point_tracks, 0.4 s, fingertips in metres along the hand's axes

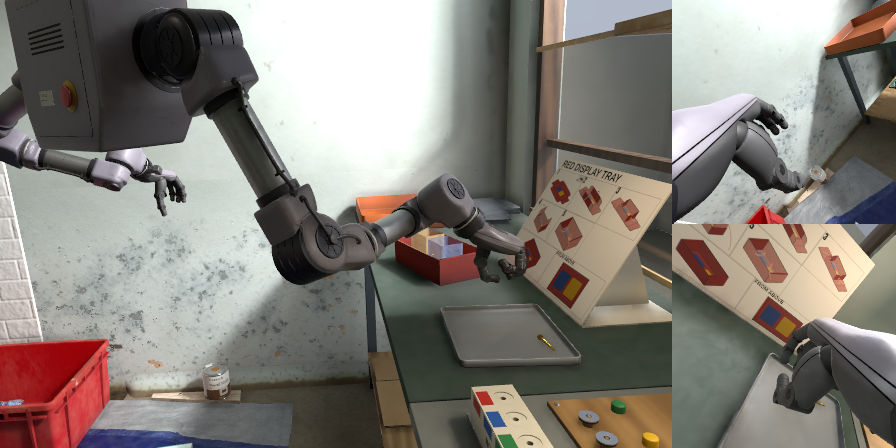R 336 116 1007, 16 96 24, 99 -15 -4, 5, tips 15 32 109, 22 61 110, 5 43 74, -11 40 66, -27 37 59. L -476 -56 1466, 13 88 46, -29 47 -83, 70, tips 15 -4 124, 24 -89 125, 5 -89 125, -15 -90 122, -37 -90 109. Base. Camera 450, -5 -97 -25
0: (498.3, 223.8, 0.979)
1: (496.9, 282.2, 1.008)
2: (509.6, 280.3, 1.007)
3 thumb: (0.015, 0.032, 0.109)
4 index: (0.022, 0.061, 0.110)
5 middle: (0.005, 0.043, 0.074)
6 ring: (-0.011, 0.040, 0.066)
7 little: (-0.027, 0.037, 0.059)
10: (159.6, 165.3, 1.411)
11: (162.6, 210.8, 1.428)
12: (180.0, 197.1, 1.503)
13 thumb: (0.015, -0.004, 0.124)
14 index: (0.024, -0.089, 0.125)
15 middle: (0.005, -0.089, 0.125)
16 ring: (-0.015, -0.090, 0.122)
17 little: (-0.037, -0.090, 0.109)
base: (0.000, 0.000, 0.000)

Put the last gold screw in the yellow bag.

0: (524.2, 248.5, 0.899)
1: (524.0, 311.1, 0.928)
2: (538.3, 308.9, 0.925)
3 thumb: (0.016, 0.031, 0.109)
5 middle: (0.005, 0.043, 0.075)
7 little: (-0.027, 0.037, 0.060)
10: (159.6, 165.3, 1.411)
11: (162.5, 210.8, 1.428)
12: (179.9, 197.1, 1.503)
13 thumb: (0.015, -0.005, 0.124)
14 index: (0.025, -0.089, 0.125)
